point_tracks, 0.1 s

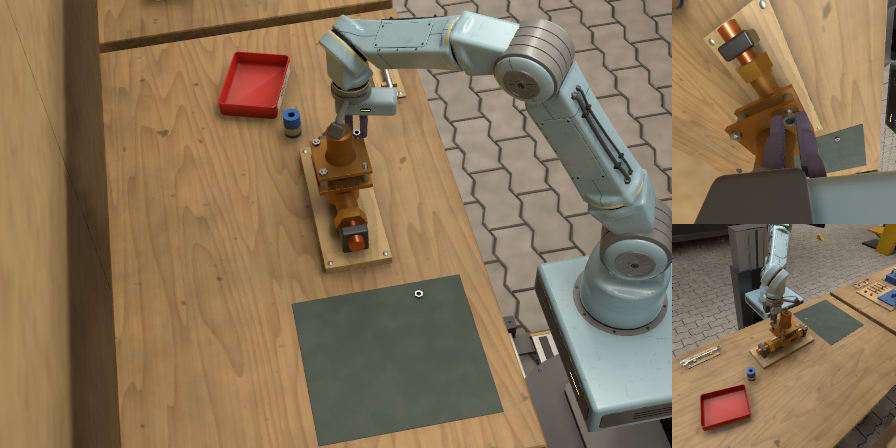R 31 -167 1858, 5 65 76, 100 2 -8, 12. Base. Camera 1480, -5 -64 -77
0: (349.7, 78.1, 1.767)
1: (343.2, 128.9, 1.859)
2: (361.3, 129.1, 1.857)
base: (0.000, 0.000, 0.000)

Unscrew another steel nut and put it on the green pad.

0: (351.0, 77.6, 1.765)
1: (347.1, 130.8, 1.853)
2: (358.6, 127.1, 1.858)
